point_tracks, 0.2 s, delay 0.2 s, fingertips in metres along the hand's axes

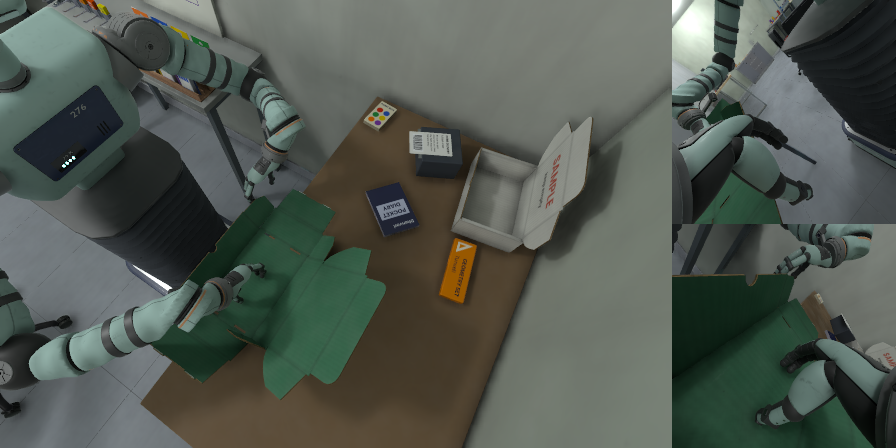R -207 148 789, 12 47 88, 52 -78 35, 61, tips 12 3 105, 18 76 105, 3 76 105. L -201 -93 891, -6 48 88, 66 -64 39, 60, tips 13 -3 104, 17 -75 106, 4 -75 105. Base. Camera 1574, 1 -43 -90
0: (228.2, 267.7, 0.684)
1: (238.0, 299.8, 0.775)
2: (258.5, 271.2, 0.803)
3 thumb: (0.012, 0.003, 0.105)
4 index: (0.018, 0.076, 0.105)
5 middle: (0.003, 0.076, 0.105)
10: (253.4, 159.9, 0.785)
11: (271.3, 179.9, 0.906)
12: (249.1, 197.6, 0.875)
13 thumb: (0.013, -0.003, 0.104)
14 index: (0.017, -0.075, 0.106)
15 middle: (0.004, -0.075, 0.105)
base: (0.000, 0.000, 0.000)

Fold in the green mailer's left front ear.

0: (229.1, 269.0, 0.693)
1: (238.7, 300.4, 0.784)
2: (258.8, 272.4, 0.812)
3 thumb: (0.013, 0.003, 0.105)
10: (253.3, 159.6, 0.786)
11: (271.2, 179.7, 0.907)
12: (249.0, 197.5, 0.875)
